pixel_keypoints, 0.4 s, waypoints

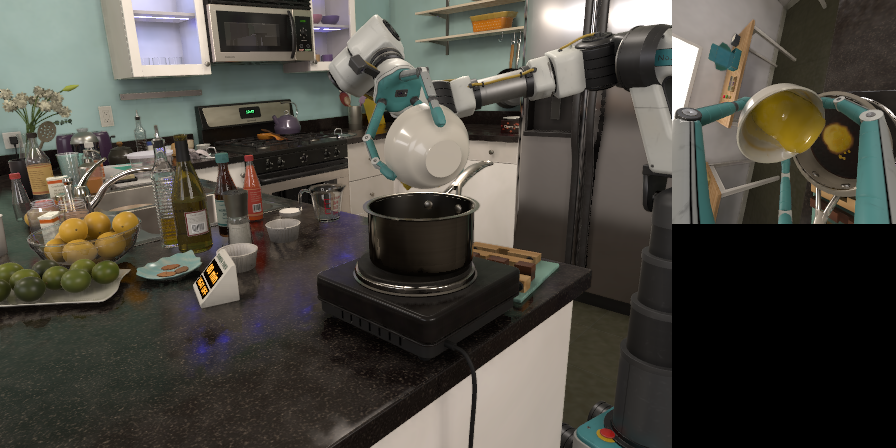R 134 -100 693, 21 77 -61, -8 63 77, 107, tips 0 -59 198, 50 31 199, -52 34 199. Base. Camera 371, -5 -96 -28

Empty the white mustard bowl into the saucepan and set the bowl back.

R561343547592335548583439496t500537495i453471490m548469490 B500500500
